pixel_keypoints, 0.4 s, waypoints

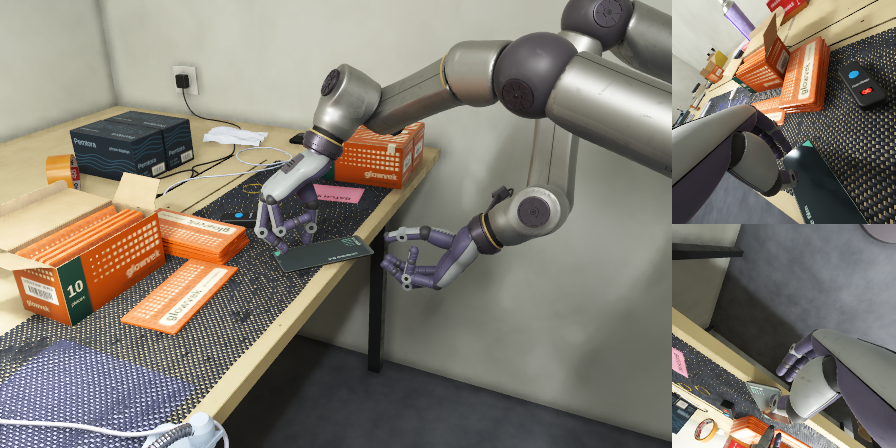R 96 44 935, -94 -16 31, 0 89 45, 30, tips 16 28 137, 25 74 138, 6 75 138, -11 31 88. L -69 26 899, 12 92 37, 93 -23 28, 26, tips 16 -30 137, 24 -73 138, 6 -72 138, -11 -31 88. Camera 469, 0 -89 -45

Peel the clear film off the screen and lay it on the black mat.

R599554513530514511529556514t500499500i500500500m500500500r500500500 L446417500468517499445526501t500500500i500500500m500500500r500500500
